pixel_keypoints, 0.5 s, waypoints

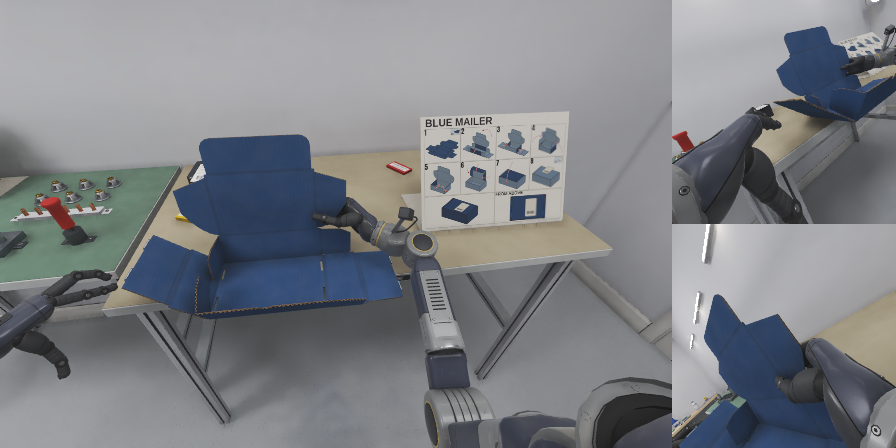R -43 -15 641, -99 13 -6, -15 -80 58, 0, tips 18 48 122, 22 62 125, 3 56 124, -12 51 120, -27 57 109. L -442 182 515, 46 36 81, -20 93 -30, 96, tips 15 36 106, 21 -114 121, 7 -129 109, -13 -131 104, -31 -125 83. Base. Camera 1361, 0 -78 -62

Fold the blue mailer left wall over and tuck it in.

R530481506480498505479488505t489519489i498482493m501492497r500500500l500500500 L212651582267705579304621563t500500500i500497498m500500500r500500500l500500501 B500500500
